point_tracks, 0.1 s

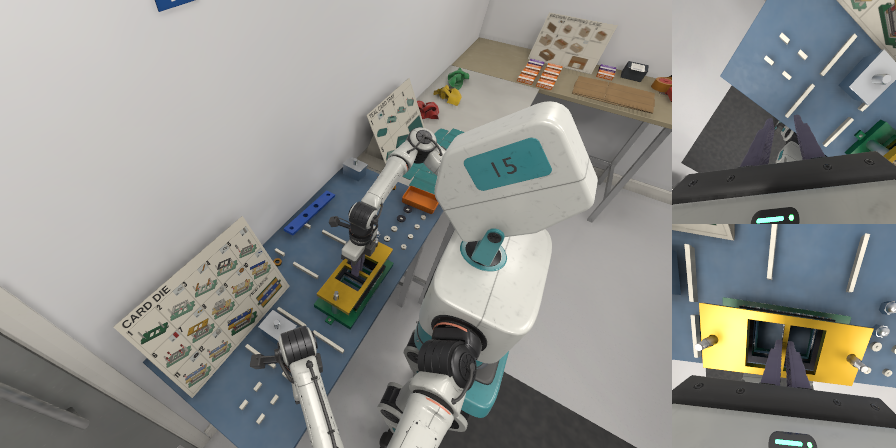R 67 148 1098, -2 66 75, 55 -62 56, 9. L -78 400 838, -2 66 75, -23 -73 64, 38. Base. Camera 1896, 2 -66 -75
0: (358.4, 246.4, 1.008)
1: (353.6, 272.2, 1.090)
2: (358.2, 266.0, 1.106)
10: (300.6, 369.4, 0.748)
11: (301.3, 374.0, 0.856)
12: (305.5, 398.4, 0.819)
base: (0.000, 0.000, 0.000)

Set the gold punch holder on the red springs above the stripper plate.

0: (358.3, 246.5, 1.009)
1: (351.3, 275.4, 1.083)
2: (360.3, 263.3, 1.114)
10: (300.6, 369.5, 0.748)
11: (301.4, 374.1, 0.856)
12: (305.5, 398.4, 0.820)
